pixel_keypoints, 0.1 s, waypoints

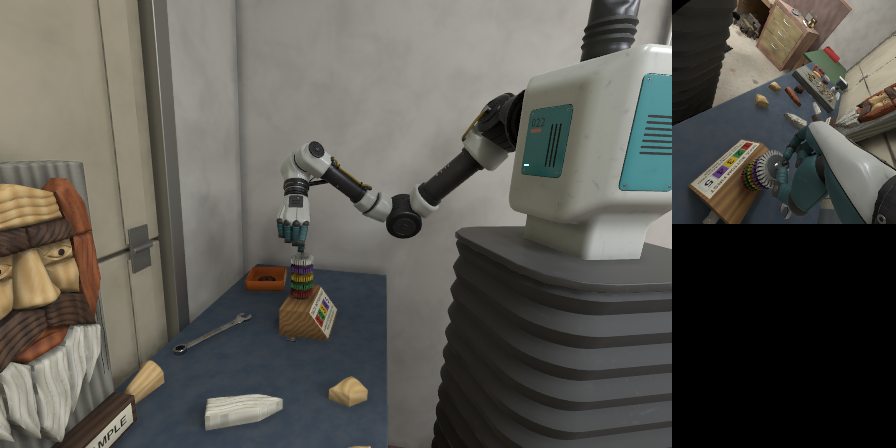R -86 67 798, -3 97 23, 7 23 -97, 5, tips 17 33 106, 18 60 108, 7 45 63, -10 43 56, -22 42 51. Base. Camera 1275, 4 -97 -23

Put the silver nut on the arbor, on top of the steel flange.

R465470502464540497464544506t500506497i501493497m500500500r500499500l500500501 B500500500
